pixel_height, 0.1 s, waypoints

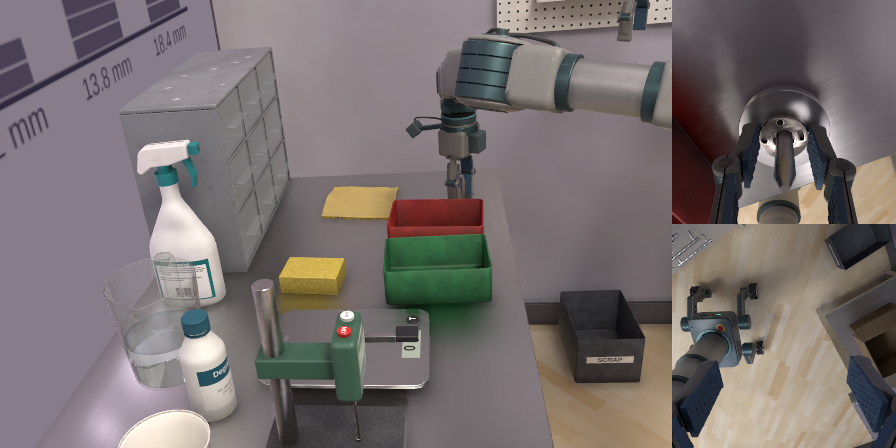R 576 329 1405, 0 100 0, 60 0 80, 96. L 185 542 1178, 1 100 0, 59 -1 81, 39. Base. Camera 574, -4 44 89, 99 10 0

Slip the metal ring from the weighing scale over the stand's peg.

R631035245500500500500 L460194028500499500490 B500501500
